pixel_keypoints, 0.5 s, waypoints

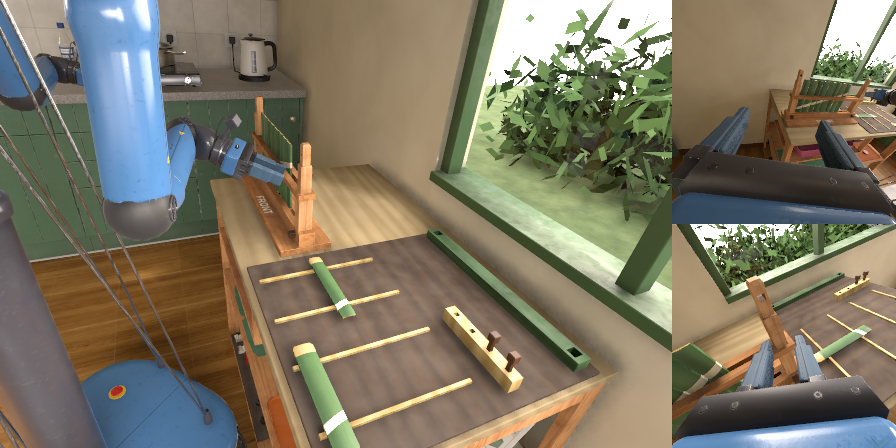R -134 -116 902, 90 35 24, 0 57 -82, 32. L -665 -449 1222, 97 13 20, 11 52 -85, 94. Base. Camera 589, 7 -85 -52

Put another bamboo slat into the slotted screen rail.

R426409451468468415455480412 L249276500 B500500500
